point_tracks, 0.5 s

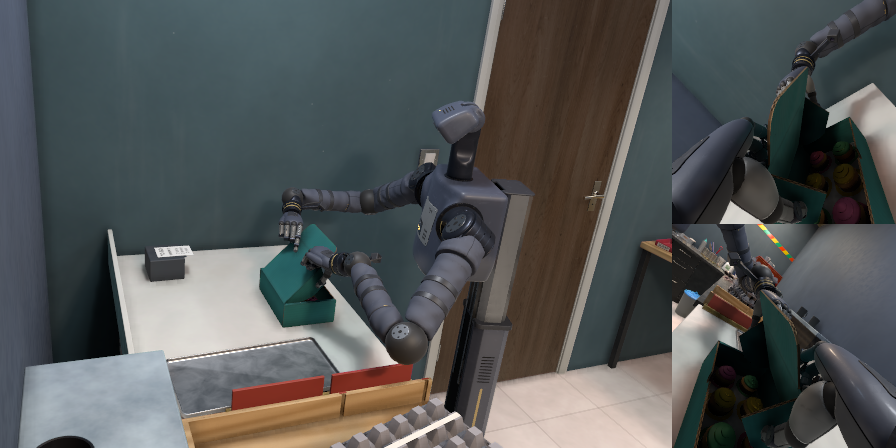R -130 83 1941, -5 98 -20, 12 -20 -97, 48, tips 13 4 124, 15 90 126, 6 44 74, -10 40 66, -21 39 60. L -69 141 1806, -44 60 67, 49 79 -38, 47, tips 13 -5 125, 15 -90 125, 6 -44 74, -10 -40 66, -22 -39 60. Base. Camera 932, 10 -93 -36
0: (296.3, 212.4, 1.966)
1: (293.4, 251.0, 1.974)
2: (294.5, 247.7, 1.908)
3: (0.013, 0.004, 0.124)
4: (0.015, 0.090, 0.126)
5: (0.006, 0.044, 0.074)
6: (-0.010, 0.040, 0.066)
7: (-0.021, 0.039, 0.060)
10: (329.5, 247.8, 1.726)
11: (317.1, 280.5, 1.794)
12: (306.2, 261.8, 1.819)
13: (0.013, -0.005, 0.125)
14: (0.015, -0.090, 0.125)
15: (0.006, -0.044, 0.074)
16: (-0.010, -0.040, 0.066)
17: (-0.022, -0.039, 0.060)
base: (0.000, 0.000, 0.000)

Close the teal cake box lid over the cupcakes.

0: (298.0, 219.2, 1.983)
1: (295.2, 257.5, 1.991)
2: (296.4, 254.5, 1.926)
3: (0.015, 0.005, 0.124)
5: (0.006, 0.043, 0.074)
6: (-0.010, 0.041, 0.066)
10: (332.4, 256.9, 1.736)
11: (319.9, 289.0, 1.803)
12: (309.1, 270.4, 1.829)
13: (0.015, -0.005, 0.125)
14: (0.015, -0.091, 0.125)
15: (0.007, -0.044, 0.074)
16: (-0.010, -0.040, 0.067)
17: (-0.021, -0.039, 0.060)
base: (0.000, 0.000, -0.001)
